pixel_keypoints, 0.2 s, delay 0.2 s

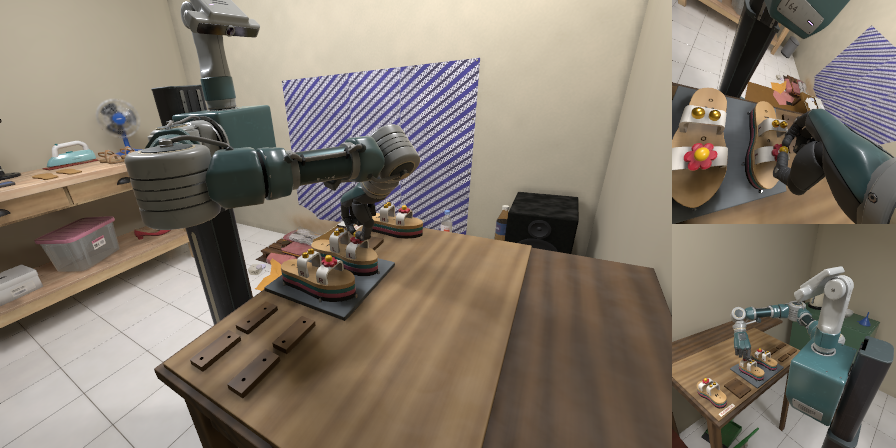R 45 28 687, 7 90 43, -44 -36 82, 2, tips 18 34 106, 19 57 108, 6 43 68, -10 41 60, -21 41 55. Base. Camera 390, -9 -92 -39

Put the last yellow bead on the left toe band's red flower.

R517439501522521505519517497t500503498i501496498m500500501r500500500l500500500 B500500500
